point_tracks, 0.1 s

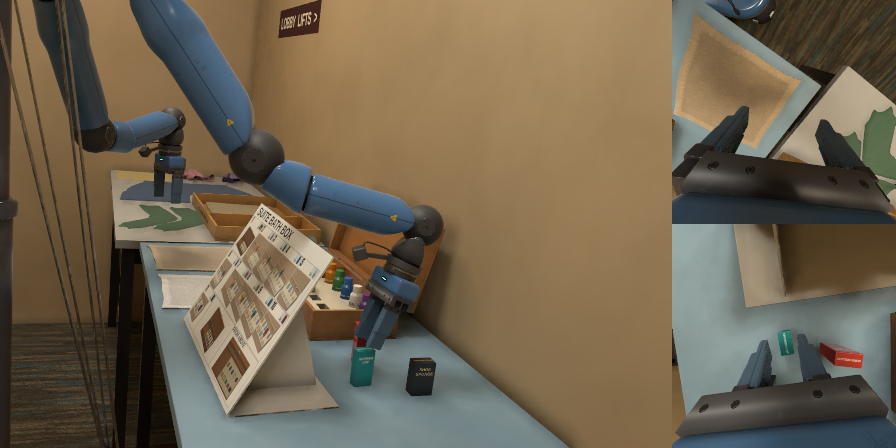R 61 204 1176, -43 90 4, -41 -23 88, 38. L -498 -83 1910, -11 97 20, -66 -23 72, 94. Base. Camera 1344, 11 -97 -20
0: (396.9, 276.0, 1.171)
1: (376.0, 341.8, 1.150)
2: (361.3, 329.6, 1.201)
10: (168.7, 154.5, 1.886)
11: (157.2, 191.3, 1.951)
12: (175.5, 198.8, 1.869)
base: (0.000, 0.000, 0.000)

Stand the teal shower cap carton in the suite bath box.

0: (396.7, 276.7, 1.172)
1: (375.9, 342.6, 1.151)
2: (361.2, 330.3, 1.202)
10: (168.6, 154.5, 1.886)
11: (157.1, 191.3, 1.951)
12: (175.4, 198.8, 1.869)
